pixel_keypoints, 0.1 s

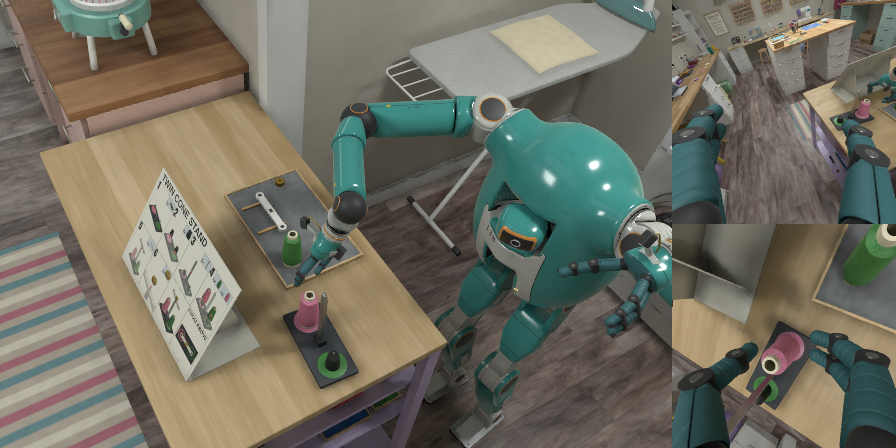R -69 119 1560, -43 66 62, 49 -41 77, 57, tips 0 -38 145, 12 37 146, -12 36 146. L 434 125 1124, -89 45 2, -25 -53 81, 126, tips 0 75 145, 12 -74 147, -12 -74 147. Base. Camera 2207, 7 -66 -75

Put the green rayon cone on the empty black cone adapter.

R487494512456552510477533512t500497500i500502500m500503500 L813561500 B500500500
